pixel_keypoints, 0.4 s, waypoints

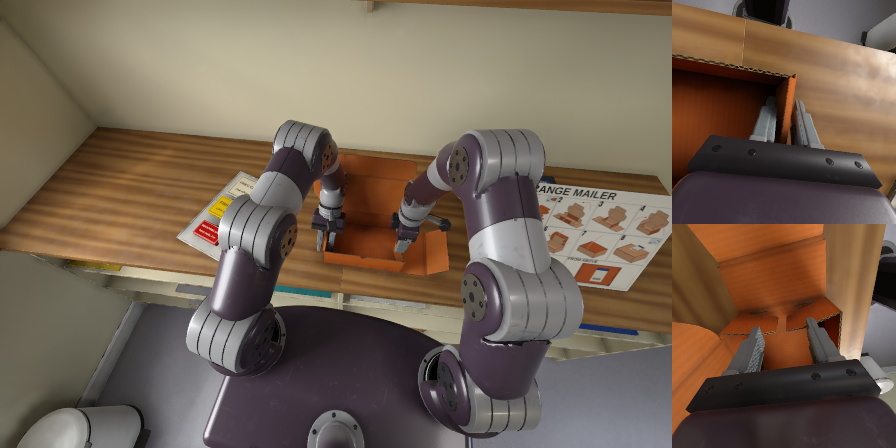R 197 46 808, 0 52 85, -17 84 -51, 60. L -35 72 845, -13 85 51, -98 -18 3, 24. Base. Head 12 58. Camera 788, 0 -54 -84

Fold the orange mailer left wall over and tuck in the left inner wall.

R573492509564505510563543504 L492487514479533513495537513 B500500500
